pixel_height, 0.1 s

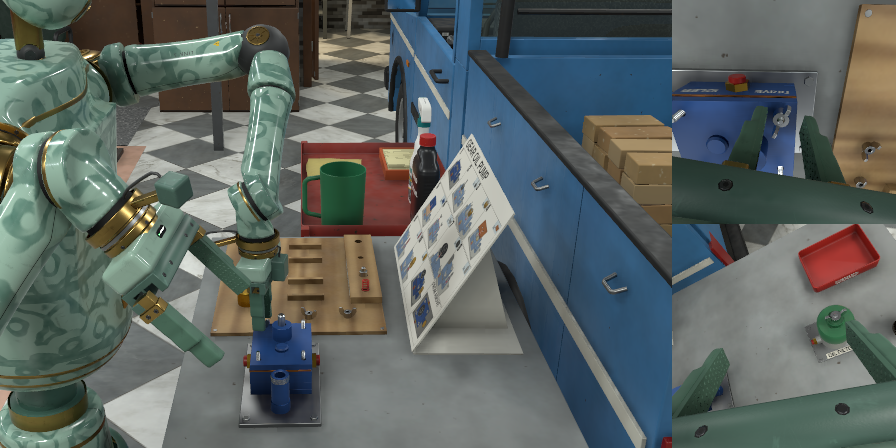R -109 418 718, 68 73 0, -12 12 -99, 110. L -115 688 1176, 2 100 0, 17 -1 99, 32. Base. Camera 763, 0 40 92, 100 -1 0

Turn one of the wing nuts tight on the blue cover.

R222314345 L261310088499449500500 B500500500
